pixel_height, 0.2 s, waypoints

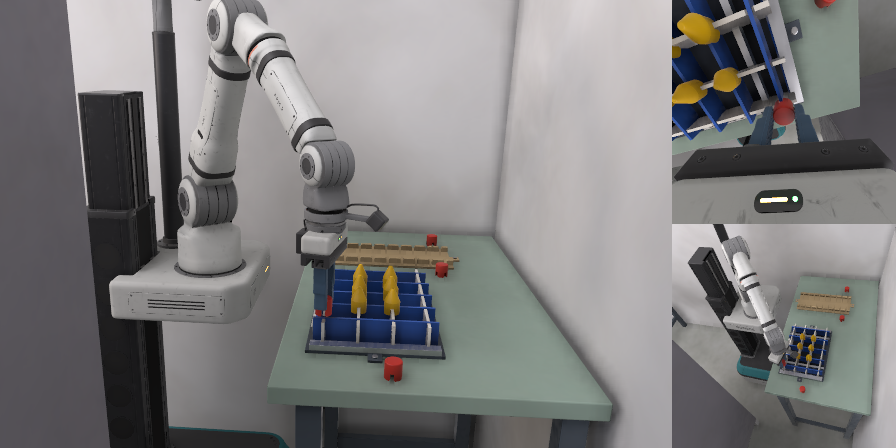R -11 373 871, 0 100 0, -27 0 -96, 27. Camera 458, 1 27 96, 100 -2 0

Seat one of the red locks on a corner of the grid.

R323298083500500500473
